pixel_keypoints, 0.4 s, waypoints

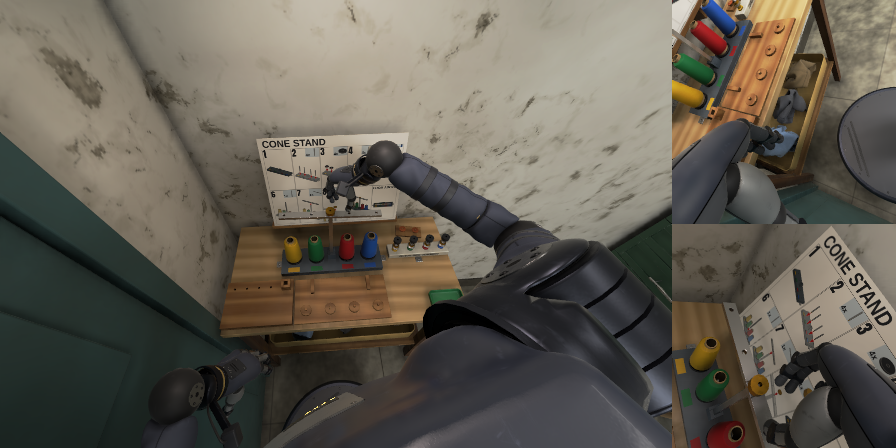R 14 -60 703, 1 61 79, -71 -55 44, 38, tips 15 20 124, 24 73 125, 6 73 125, -10 41 65, -21 39 60. L -199 376 573, -14 78 61, -58 43 -69, 96, tips 15 12 123, 21 -106 124, 4 -106 125, -13 -107 122, -28 -104 102. Base. Head -33 52. Camera 824, 0 -61 -79

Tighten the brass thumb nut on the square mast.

R493422512503479512485465507t500499500i500499500m500500500r500499500l500500500 L408711500 B500500500 E501500
